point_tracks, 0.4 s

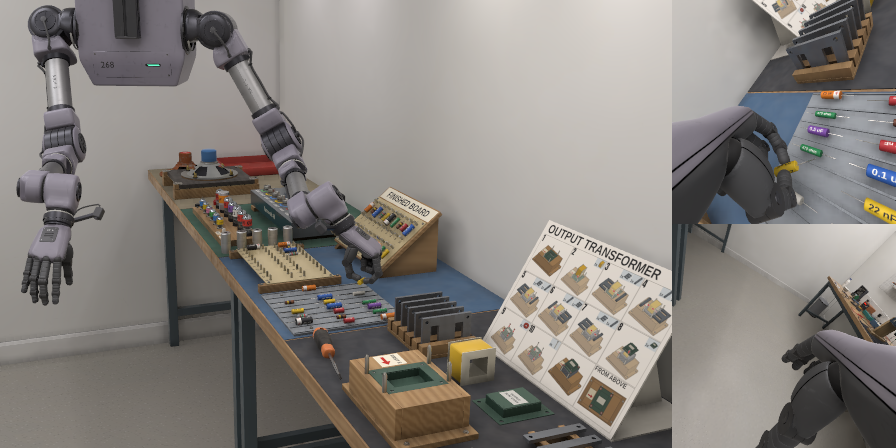R -599 142 1773, -2 96 27, -3 26 -96, 96, tips 15 -12 123, 26 105 124, 5 106 125, -16 106 122, -40 102 103. L 66 144 1989, -4 96 28, -96 -11 24, 0, tips 16 -35 108, 22 -55 110, 5 -44 66, -12 -41 58, -27 -38 53. Base. Camera 1516, 1 -96 -27
0: (54.9, 235.1, 1.741)
1: (68.0, 279.4, 1.829)
2: (49.1, 297.6, 1.717)
3: (0.015, -0.012, 0.123)
4: (0.026, 0.105, 0.124)
5: (0.005, 0.106, 0.125)
6: (-0.016, 0.106, 0.122)
7: (-0.040, 0.102, 0.103)
10: (364.5, 235.0, 1.955)
11: (358.1, 281.5, 1.991)
12: (366.1, 282.6, 1.986)
13: (0.016, -0.035, 0.108)
14: (0.022, -0.055, 0.110)
15: (0.005, -0.044, 0.066)
16: (-0.012, -0.041, 0.058)
17: (-0.027, -0.038, 0.053)
base: (0.000, 0.000, 0.000)

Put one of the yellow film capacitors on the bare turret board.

0: (54.8, 235.1, 1.741)
1: (67.9, 279.4, 1.829)
2: (49.0, 297.6, 1.717)
10: (349.0, 225.3, 2.003)
11: (341.9, 269.7, 2.046)
12: (349.3, 271.4, 2.038)
13: (0.017, -0.041, 0.106)
14: (0.021, -0.049, 0.106)
15: (0.005, -0.045, 0.063)
16: (-0.012, -0.042, 0.056)
17: (-0.027, -0.040, 0.051)
